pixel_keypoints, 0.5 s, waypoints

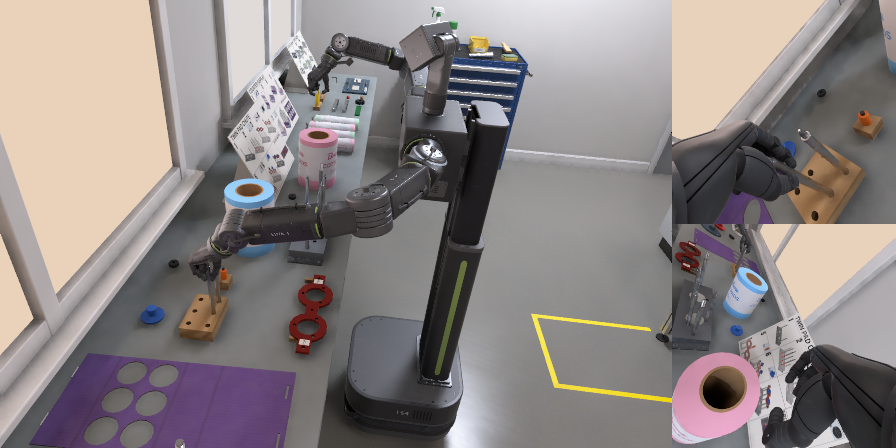R -67 -486 1837, -5 83 55, -78 31 -54, 20, tips 14 16 91, 14 61 91, 5 36 62, -9 33 56, -18 33 50. L -312 128 1195, -5 84 55, 93 24 -28, 5, tips 13 -30 105, 20 -48 105, 5 -47 106, -8 -34 49, -18 -34 44. Base. Camera 1735, 5 -84 -55

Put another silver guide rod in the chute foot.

R483259500487306502476309498t500499500i500500500m500500499r500501499l500500500 L364449440371518444365515443t500489496i499504498m500505498r500499498l500499499 B500500500
